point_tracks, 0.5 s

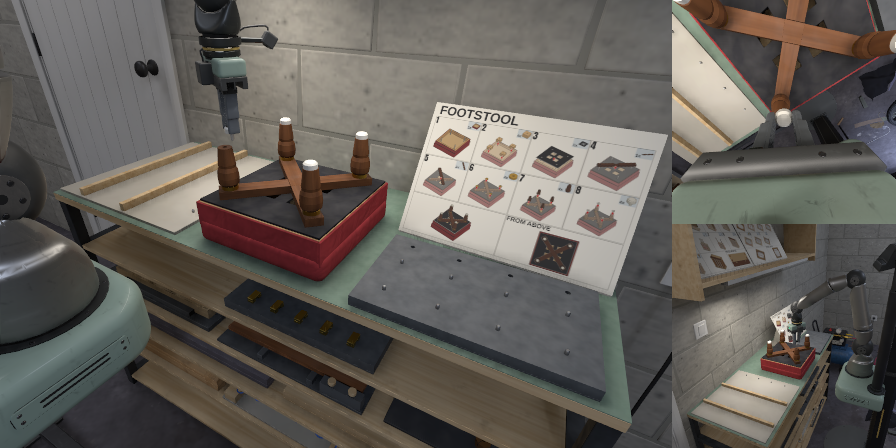R -200 -188 723, -2 86 51, 51 44 -74, 24. Base. Camera 457, 2 -86 -51
0: (221.2, 55.2, 0.662)
1: (226.3, 120.9, 0.739)
2: (233.5, 126.8, 0.707)
base: (0.000, 0.000, 0.000)

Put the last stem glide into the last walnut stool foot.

0: (214.2, 53.0, 0.663)
1: (221.4, 120.4, 0.731)
2: (224.5, 123.0, 0.716)
